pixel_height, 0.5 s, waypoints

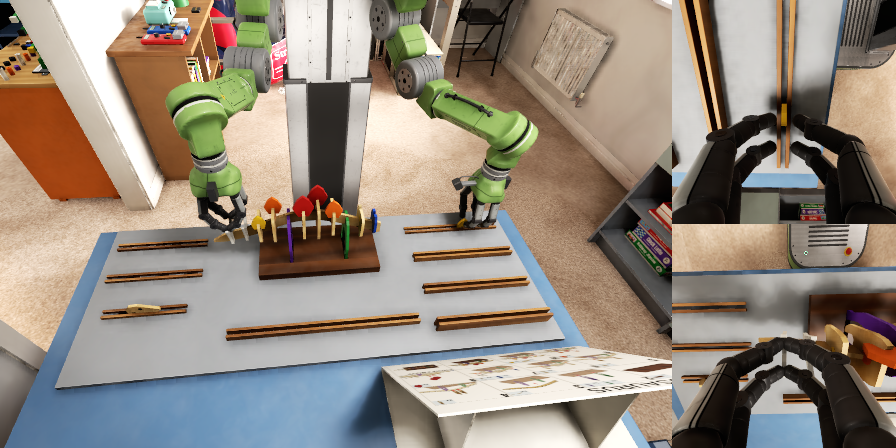R -211 553 511, 0 100 0, 99 0 11, 0, tips 18 -7 146, 18 6 146, -18 6 147, -18 -7 146. L 377 648 627, -1 100 1, -11 -1 99, 17, tips 18 17 146, 18 -16 147, -18 -16 147, -18 16 147. Base. Camera 698, 3 74 68, 100 -4 0

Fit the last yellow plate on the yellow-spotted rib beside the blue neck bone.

R227219146t500525485i500467477m500465476r500535477 L471218047500500500490t500495500i500505500m500505500r500495500 B500500500
